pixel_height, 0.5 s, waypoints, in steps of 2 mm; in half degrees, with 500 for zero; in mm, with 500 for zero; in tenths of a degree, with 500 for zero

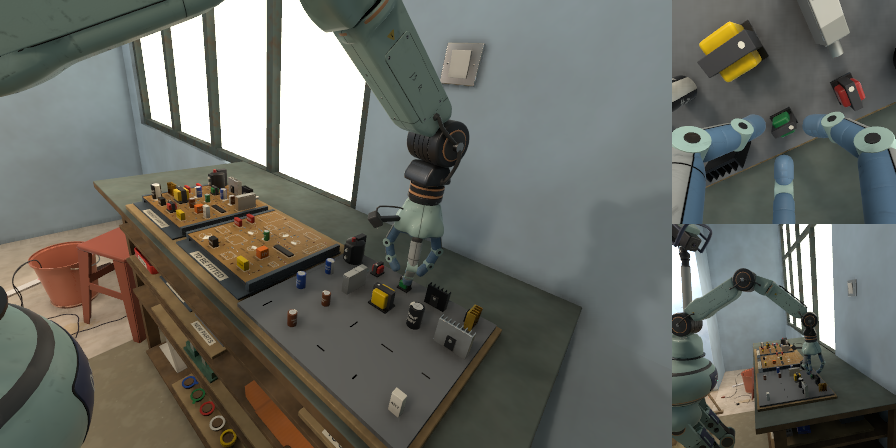R 174 334 530, 0 100 0, 23 0 97, 37, tips 0 -27 147, 23 13 146, -23 13 146. Base. Camera 1197, 4 42 91, 100 -9 0

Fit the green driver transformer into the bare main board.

R405279420500501500493t500503500i497498500m503498500 B500500500
